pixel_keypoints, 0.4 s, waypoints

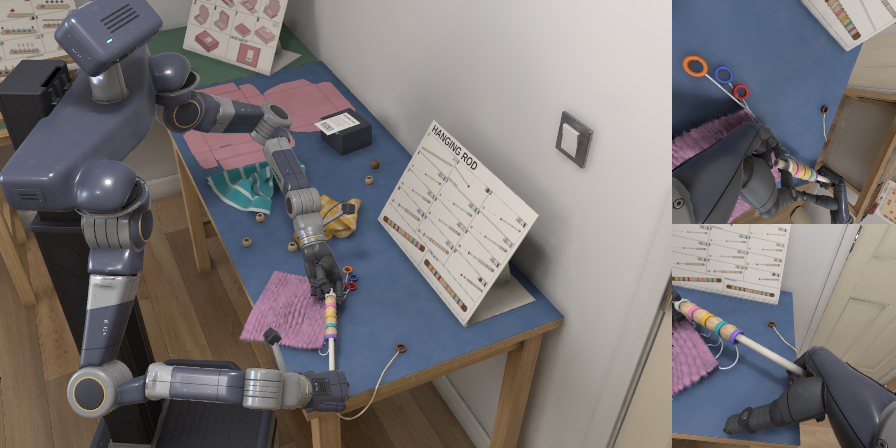R -15 339 1437, 2 42 91, 98 -18 6, 36, tips 60 -13 115, 21 42 62, 5 33 87, -10 37 59, -15 24 69. L -14 164 1548, 0 68 -74, -41 -67 -62, 9, tips 18 -30 107, 18 -63 109, 6 -44 65, -10 -42 58, -22 -41 53. Base. Camera 1953, -2 -78 -63

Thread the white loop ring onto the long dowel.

R490729500479752500504745500t500500501i500500500m500500501r499503498l502500499 L493552500489602498496618502t499507500i499491499m500500509r501503505l501502506 B500500500
